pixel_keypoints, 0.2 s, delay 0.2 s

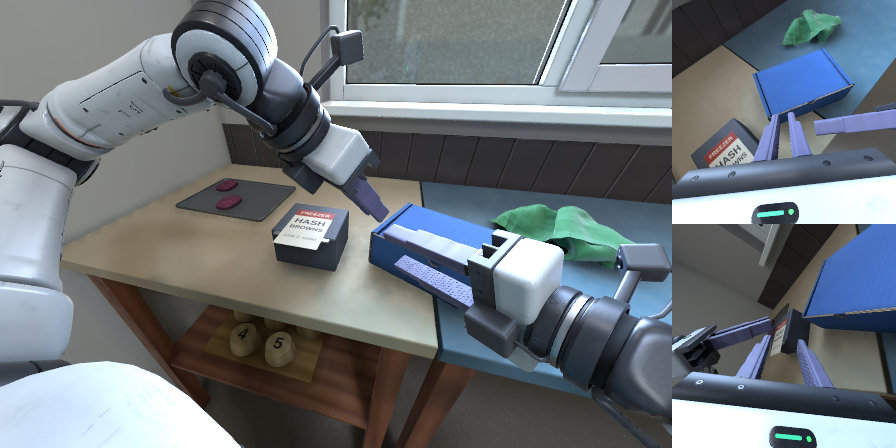R 93 37 330, -50 -26 82, 39 79 48, 50. L 60 -24 365, 55 42 72, 57 44 -69, 16. Base. Head 34 33. Camera 349, 0 -84 -54

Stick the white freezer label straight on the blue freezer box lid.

R601637633527543583526601550 L494408500 B500500500
